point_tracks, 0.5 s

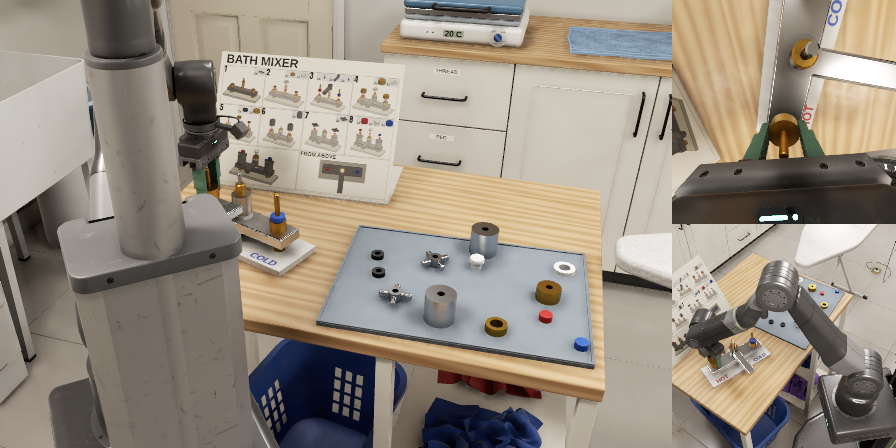R -253 -68 1397, 0 86 51, -37 47 -80, 39. Base. Camera 737, 0 -86 -51
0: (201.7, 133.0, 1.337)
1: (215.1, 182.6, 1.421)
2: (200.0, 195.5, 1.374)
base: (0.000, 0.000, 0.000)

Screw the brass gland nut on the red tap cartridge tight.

0: (201.8, 132.9, 1.337)
1: (217.7, 180.8, 1.427)
2: (197.3, 197.2, 1.367)
